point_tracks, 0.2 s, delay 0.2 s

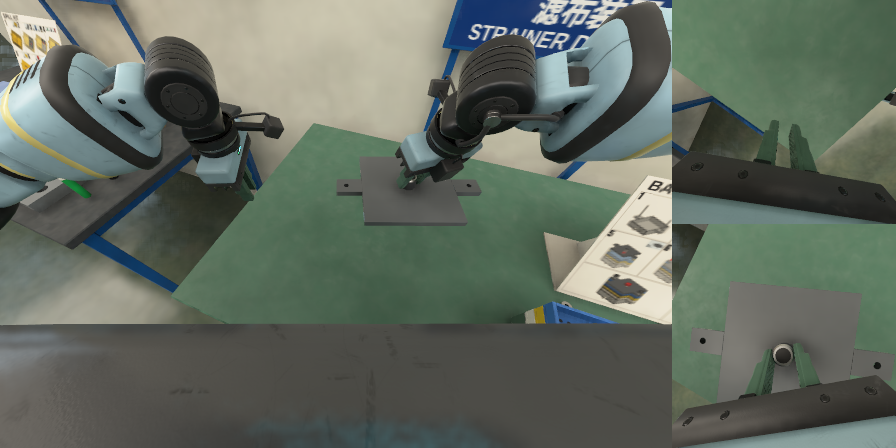R 147 -88 440, -11 28 95, 94 -27 19, 27. L -174 -67 445, 1 45 89, 1 89 -45, 16. Base. Head 0 54. Camera 568, 0 -58 -81
0: (445.1, 139.7, 0.326)
1: (399.0, 181.1, 0.436)
2: (420.3, 175.6, 0.445)
10: (218.6, 142.4, 0.338)
11: (245.6, 196.7, 0.437)
12: (248.6, 181.7, 0.453)
base: (0.000, 0.000, 0.000)
head: (-0.001, 0.950)

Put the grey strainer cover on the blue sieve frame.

0: (446.0, 139.2, 0.324)
1: (405.8, 179.2, 0.437)
2: (414.8, 176.8, 0.441)
10: (218.7, 142.5, 0.337)
11: (245.7, 196.8, 0.436)
12: (248.8, 181.8, 0.452)
base: (-0.063, -0.062, -0.122)
head: (-0.003, 0.950)
